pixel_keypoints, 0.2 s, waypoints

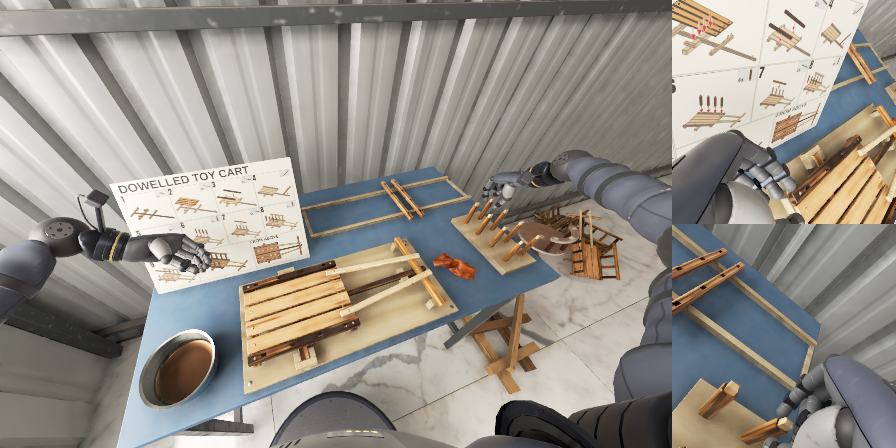R 507 -72 734, 0 69 73, -32 -69 65, 10, tips 15 29 124, 15 64 125, 6 44 75, -10 40 66, -22 39 59. L -305 91 501, 82 57 2, -19 31 -93, 20, tips 15 -29 124, 21 -64 126, 4 -64 125, -12 -65 122, -28 -67 110. Base. Camera 579, 0 -69 -73

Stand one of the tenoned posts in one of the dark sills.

R673419500657471496648461505t500500501i500501500m500499499l500500500 L319514500356567494371552506t500501501i500500500m500500500l500500500 B500500500
